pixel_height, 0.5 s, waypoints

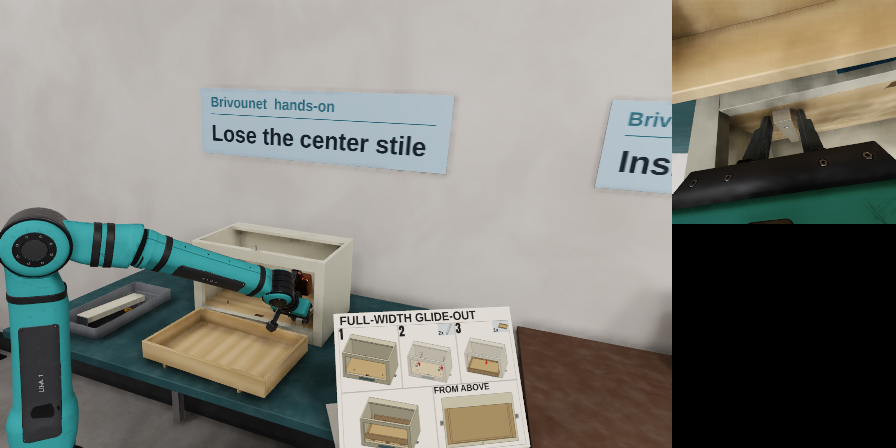R -85 629 1196, 23 73 64, -94 0 35, 34. Base. Camera 687, 1 26 97, 100 -4 0

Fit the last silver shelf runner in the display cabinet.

R296323089501499499506 B500501500
